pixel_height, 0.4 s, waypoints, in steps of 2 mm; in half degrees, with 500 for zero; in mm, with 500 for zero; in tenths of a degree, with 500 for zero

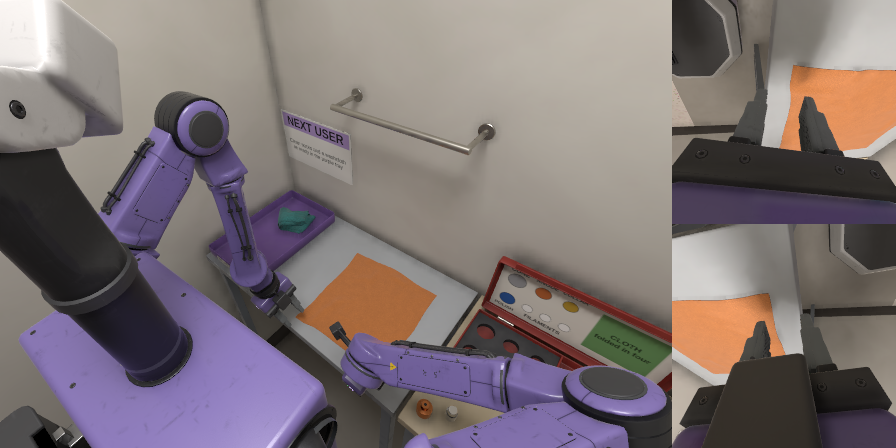R 10 781 347, -2 95 31, -66 22 -72, 38. L -169 780 507, 32 95 1, 65 -22 73, 38. Base. Camera 1638, -5 68 73, 100 7 0

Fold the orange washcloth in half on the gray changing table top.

R394318432481498499500 L333278432498496520500 B500500500
